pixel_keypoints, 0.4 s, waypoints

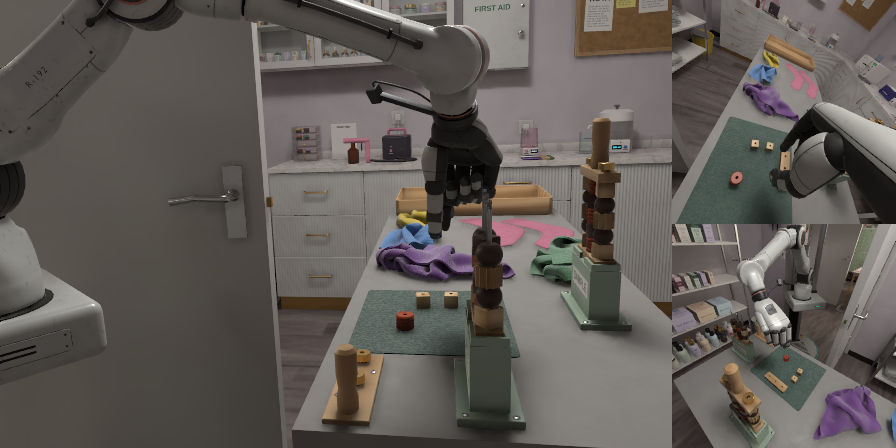R 175 -2 952, -8 96 25, 44 -19 88, 20, tips 21 37 176, 22 96 178, 9 62 105, -14 57 94, -31 55 84. Base. Camera 1187, -5 -98 -20

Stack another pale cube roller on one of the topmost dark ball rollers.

R594487635587583628585575623t500500500i500499500m500501501r500500500l501500500 B500500500
